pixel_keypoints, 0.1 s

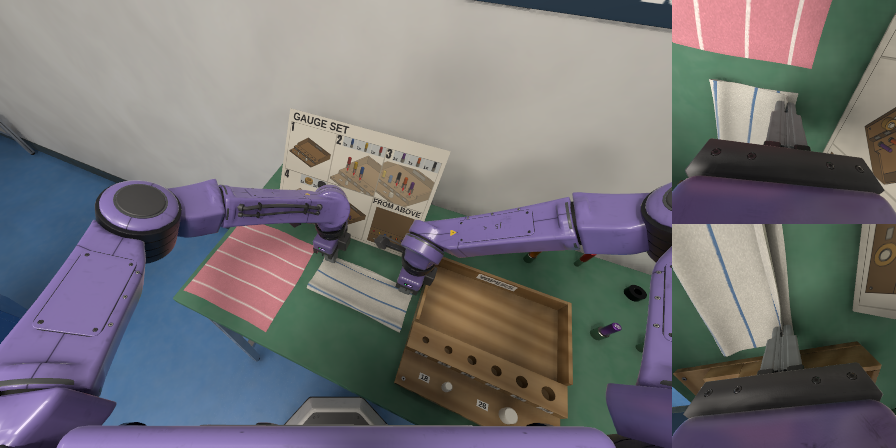R 174 158 731, 0 59 81, 43 -73 53, 3. L -12 86 783, 0 60 80, 43 -73 54, 3. Base. Head 0 54. Camera 710, 0 -59 -81

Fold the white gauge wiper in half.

R578558506567596508568589503 L494509507496544504494551509 B500500500
